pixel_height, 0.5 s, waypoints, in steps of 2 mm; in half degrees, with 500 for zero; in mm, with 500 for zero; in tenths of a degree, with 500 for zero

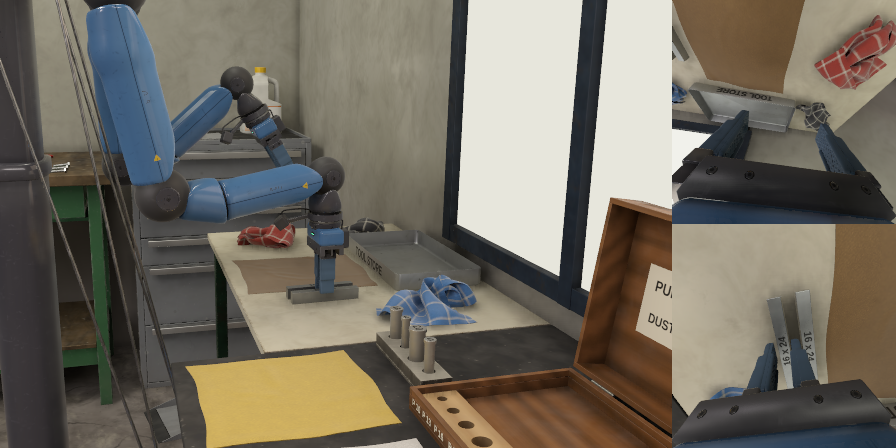R -18 455 1418, 0 100 0, -31 0 95, 22. L -118 261 1729, 48 87 14, -28 0 96, 94. Base. Camera 1289, 0 23 97, 100 -1 0

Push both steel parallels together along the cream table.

R322278422501500500540 L284165514
